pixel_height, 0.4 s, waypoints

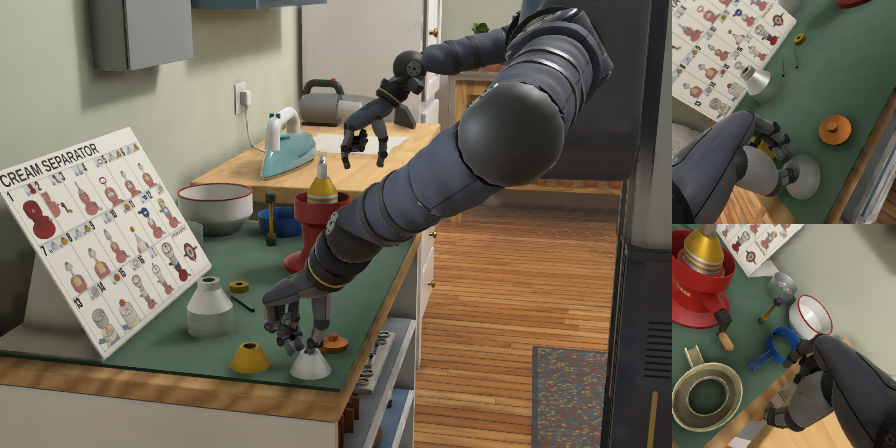R 58 358 1751, 0 100 1, -98 0 -22, 37, tips 15 11 125, 15 83 126, 7 43 74, -10 40 66, -21 39 60. L -47 481 1071, -3 100 3, 73 4 -68, 14, tips 15 -32 124, 24 -62 125, 6 -62 125, -10 -40 66, -21 -39 59. Base. Camera 517, 0 27 96, 100 0 0

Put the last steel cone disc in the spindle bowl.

R363161159500500500499t500500500i500500500m500500499r500500500l500500500 L303347036500500500493t500497500i500504500m500506500r500500500l500500499 B500500500
